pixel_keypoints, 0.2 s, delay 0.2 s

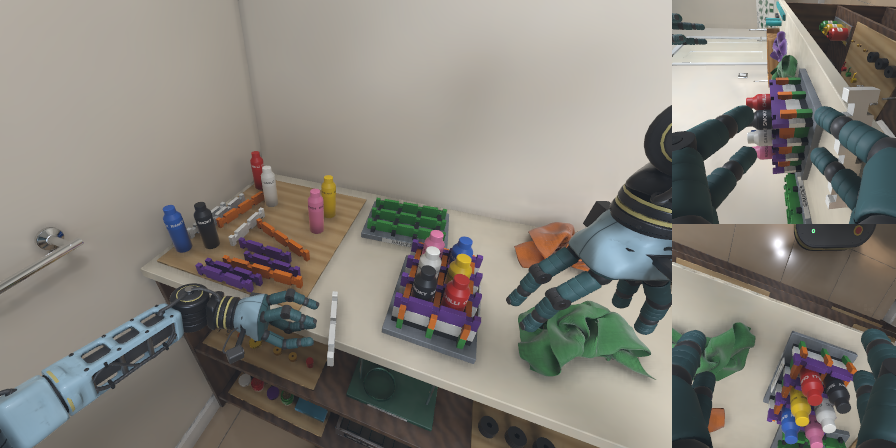R 293 104 366, 0 80 60, -100 -2 2, 112, tips 19 -66 131, 19 66 131, -19 66 131, -19 -66 131. L -51 186 568, 99 14 1, -12 79 60, 44, tips 18 30 131, 19 -30 131, -19 -30 131, -19 30 131. Base. Head 1 37. Camera 1465, 0 -80 -60

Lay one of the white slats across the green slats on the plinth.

R798511500 L415603475469649514482618512t500500500i500499500m500499500r500500500 B500500500 E501500
